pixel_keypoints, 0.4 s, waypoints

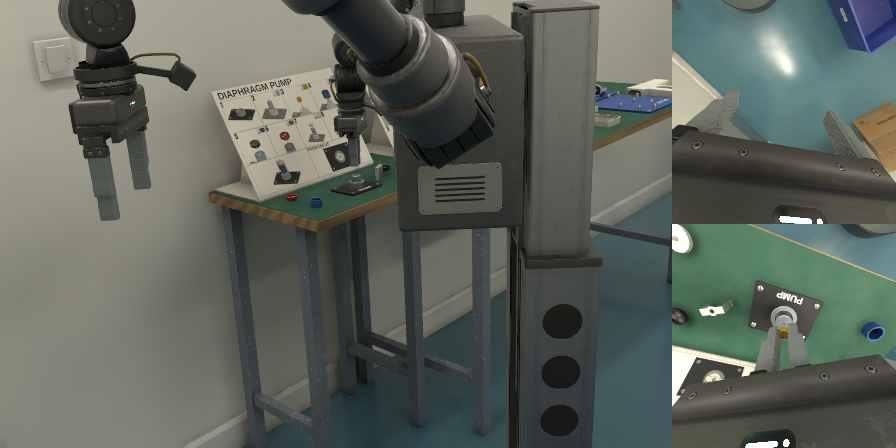R 49 -161 1938, 7 94 33, -25 33 -91, 12. L -249 -36 912, 7 94 33, -6 33 -94, 110. Base. Camera 563, -7 -94 -33

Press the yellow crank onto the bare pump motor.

R515344503520413500518415506 L274303500 B500500500
